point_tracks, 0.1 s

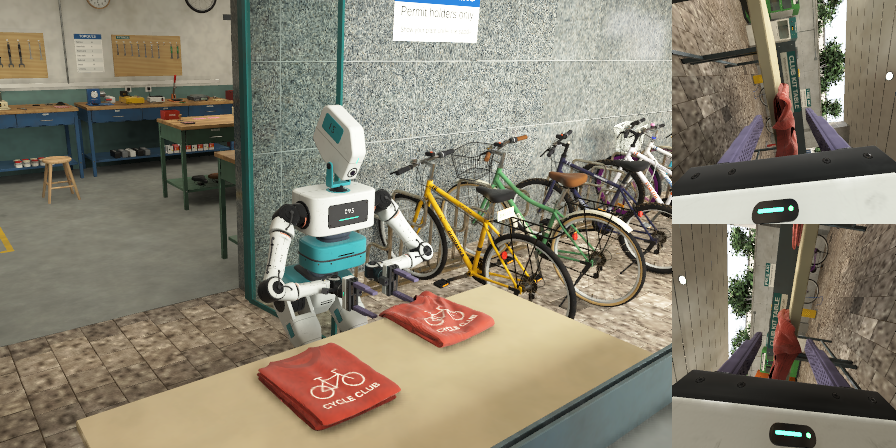R 138 299 2179, 59 21 -78, 1 97 26, 80. L 304 260 2292, 59 24 -77, 1 -96 -29, 80. Base. Camera 1741, 2 -95 -30
0: (352.4, 293.8, 2.272)
1: (372.3, 290.8, 2.166)
2: (372.1, 315.9, 2.192)
10: (392.5, 279.8, 2.384)
11: (413.5, 277.6, 2.277)
12: (412.2, 301.1, 2.306)
base: (0.000, 0.000, 0.000)

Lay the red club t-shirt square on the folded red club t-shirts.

0: (354.1, 299.0, 2.264)
1: (373.5, 293.9, 2.158)
2: (374.5, 319.6, 2.178)
10: (395.4, 282.4, 2.377)
11: (416.4, 279.1, 2.270)
12: (415.6, 303.0, 2.296)
